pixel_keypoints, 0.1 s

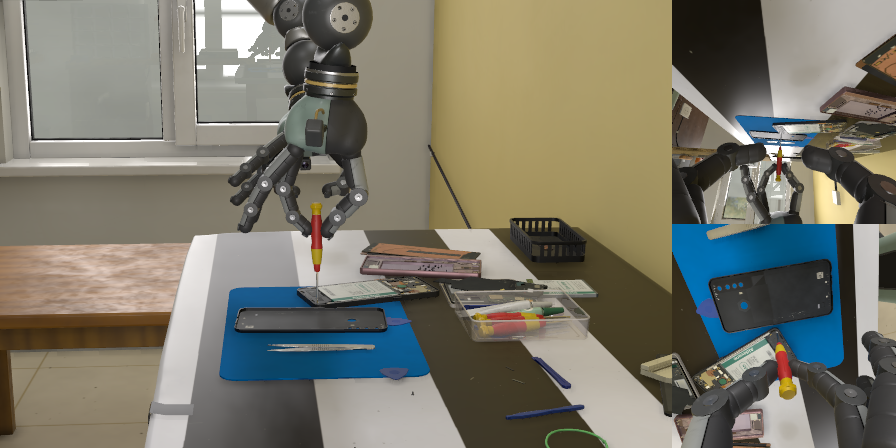R -22 0 1128, -10 97 23, -99 -11 4, 5, tips 0 -13 144, 23 78 145, 0 10 146, -23 78 145. L -34 -39 1349, 3 85 -53, 100 -1 5, 29, tips 0 24 129, 23 -102 129, 0 -23 131, -23 -103 129. Base. Camera 1051, 0 -97 -22

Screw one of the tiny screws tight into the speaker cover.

R489348494488505495474499503t500519491i500500500m500472484r500500500 L473353500492456500457457500t500500500i500501501m500500500r500500500 B500500500
